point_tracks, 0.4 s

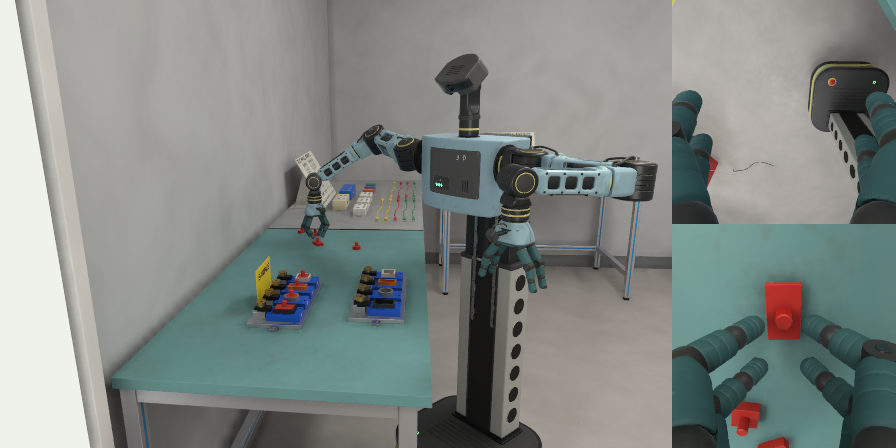R -83 41 2162, 3 97 24, -90 13 -42, 26, tips 19 -21 131, 19 21 131, -19 21 131, -19 -21 131. L 397 120 1179, 3 97 25, -60 -18 78, 112, tips 19 66 131, 19 -66 131, -19 -66 131, -19 66 131. Base. Camera 621, -3 -97 -25
0: (313.8, 204.7, 2.132)
1: (319.9, 232.2, 2.171)
2: (309.8, 233.8, 2.152)
3: (0.019, -0.021, 0.131)
4: (0.019, 0.021, 0.131)
5: (-0.019, 0.021, 0.131)
6: (-0.019, -0.021, 0.131)
10: (513.5, 224.6, 1.148)
11: (486.5, 268.6, 1.230)
12: (536.7, 283.9, 1.127)
13: (0.019, 0.066, 0.131)
14: (0.019, -0.066, 0.131)
15: (-0.019, -0.066, 0.131)
16: (-0.019, 0.066, 0.131)
base: (0.000, 0.000, 0.000)

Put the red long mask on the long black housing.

0: (314.0, 207.6, 2.135)
1: (320.0, 235.1, 2.174)
2: (309.9, 236.6, 2.155)
10: (513.6, 224.6, 1.148)
11: (486.4, 268.5, 1.230)
12: (536.7, 284.0, 1.127)
